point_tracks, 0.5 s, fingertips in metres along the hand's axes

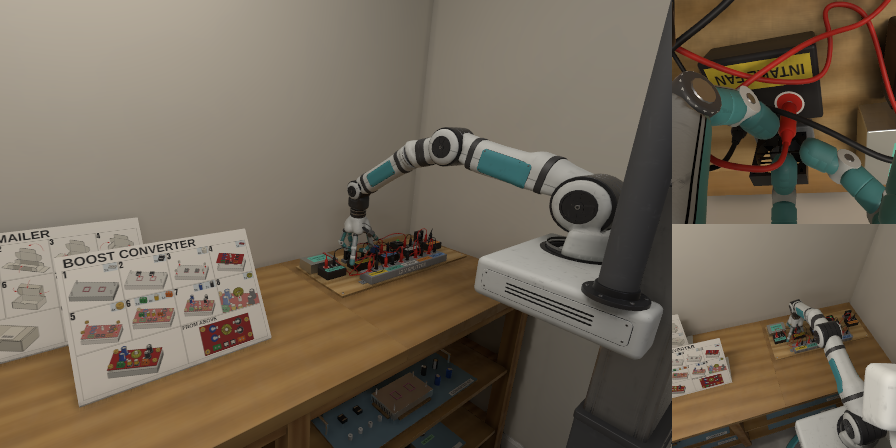R 77 103 1417, -2 91 42, -88 -22 42, 22, tips 0 -19 133, 112 -37 129, 11 16 133, -11 15 133, -112 -37 129. Base. Camera 570, 4 -96 -28
0: (356.6, 221.5, 1.367)
1: (360.0, 251.1, 1.409)
2: (350.2, 248.4, 1.426)
3 thumb: (0.000, -0.019, 0.133)
4 index: (0.112, -0.037, 0.129)
5 middle: (0.011, 0.016, 0.133)
6 ring: (-0.011, 0.015, 0.133)
7 little: (-0.112, -0.037, 0.129)
base: (0.000, 0.000, 0.000)

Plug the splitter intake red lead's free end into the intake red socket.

0: (356.6, 222.1, 1.364)
1: (358.9, 251.4, 1.408)
2: (351.3, 249.3, 1.421)
3 thumb: (0.000, -0.014, 0.133)
4 index: (0.113, -0.037, 0.129)
5 middle: (0.008, 0.011, 0.133)
6 ring: (-0.008, 0.011, 0.133)
